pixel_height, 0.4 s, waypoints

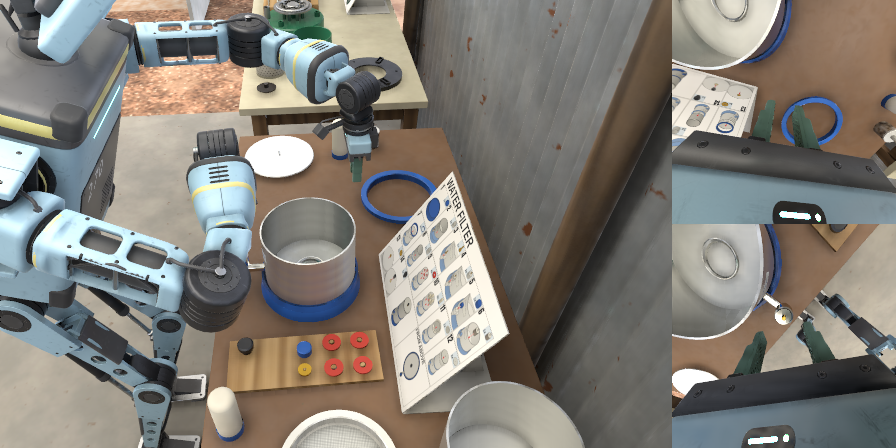R -224 763 780, 0 100 0, -58 0 -81, 52. L 39 740 941, 0 100 1, -11 -1 99, 26. Base. Camera 962, -1 69 72, 100 1 0

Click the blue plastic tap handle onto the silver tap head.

R248234228500455500496 L355171223500500499500 B500500500
